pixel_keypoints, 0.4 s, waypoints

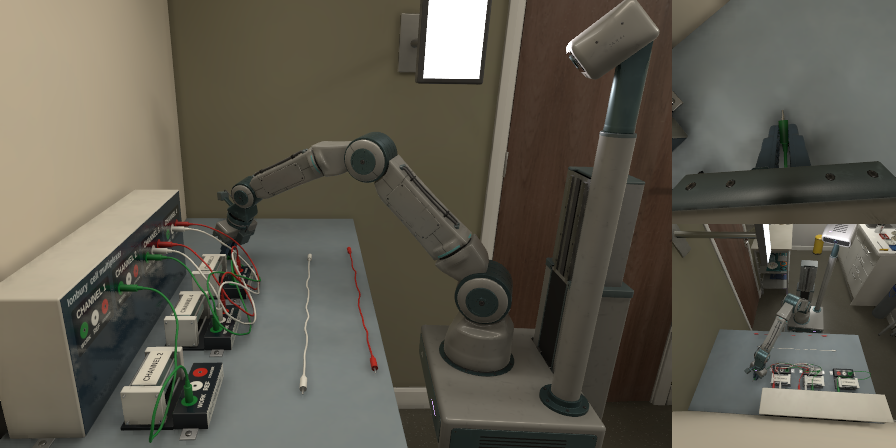R -309 84 1333, -38 74 55, 61 -25 76, 11. Base. Camera 530, 2 -95 -32

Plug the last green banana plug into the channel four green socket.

R398439450381493448386491444 B500500500
